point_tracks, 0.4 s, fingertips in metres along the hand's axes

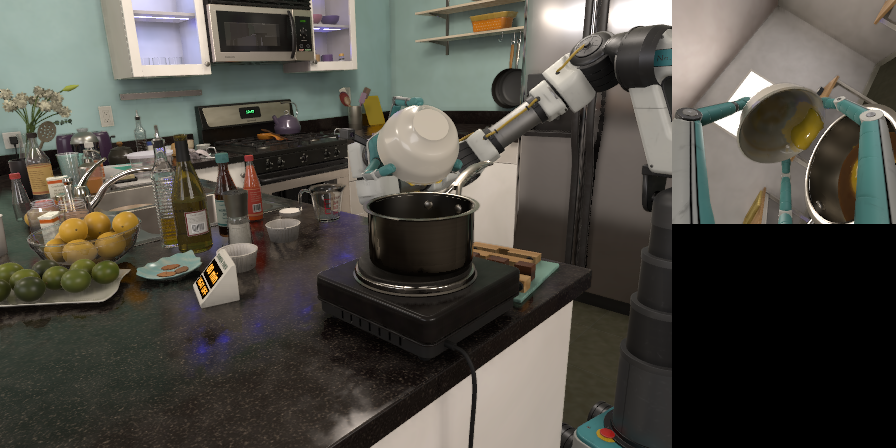R 127 -119 720, 21 6 -98, 10 99 9, 107, tips 0 -59 198, 50 31 199, -52 34 199. Base. Camera 371, -5 -96 -28
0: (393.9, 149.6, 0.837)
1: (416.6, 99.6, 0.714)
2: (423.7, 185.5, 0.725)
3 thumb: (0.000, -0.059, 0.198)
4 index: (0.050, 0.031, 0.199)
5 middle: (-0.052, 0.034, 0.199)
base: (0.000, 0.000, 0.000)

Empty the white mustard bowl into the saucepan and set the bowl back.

0: (394.6, 160.5, 0.839)
1: (412.9, 102.1, 0.730)
2: (425.1, 174.0, 0.715)
3 thumb: (0.000, -0.022, 0.194)
4 index: (0.003, 0.002, 0.189)
5 middle: (-0.003, 0.003, 0.189)
